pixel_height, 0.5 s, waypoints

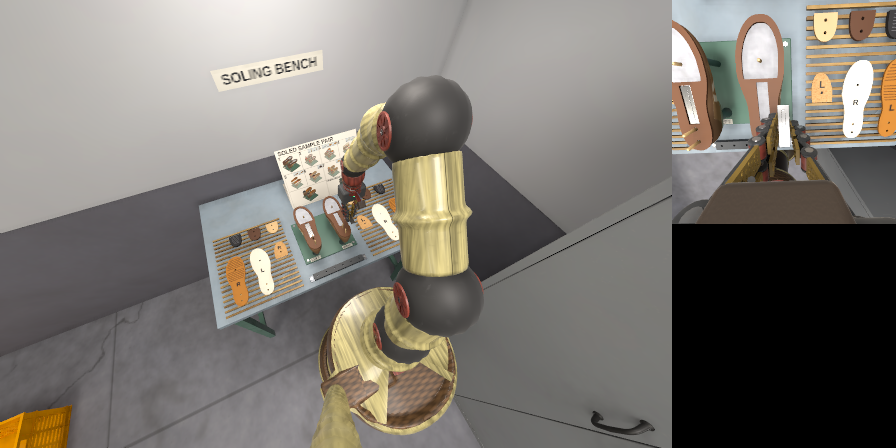R 57 767 525, 0 100 1, 91 -1 41, 17. Base. Camera 957, 0 85 53, 100 0 0

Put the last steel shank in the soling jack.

R337214161500500501496 B500500500
